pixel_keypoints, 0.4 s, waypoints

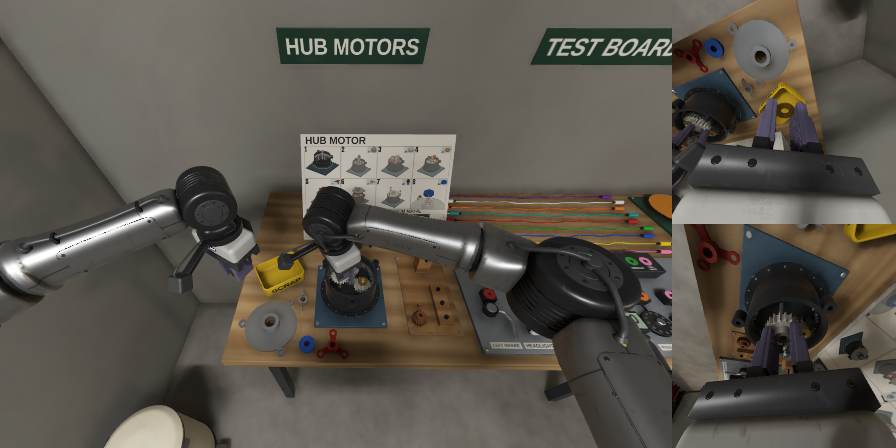R 12 97 569, 13 64 76, -49 -62 61, 17. L -190 83 512, 0 70 72, -86 -36 35, 19. Base. Head 0 46. Camera 610, 0 -70 -72

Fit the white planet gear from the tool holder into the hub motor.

R497519510507573518502563499 L382498501398559494405566507 B500500500
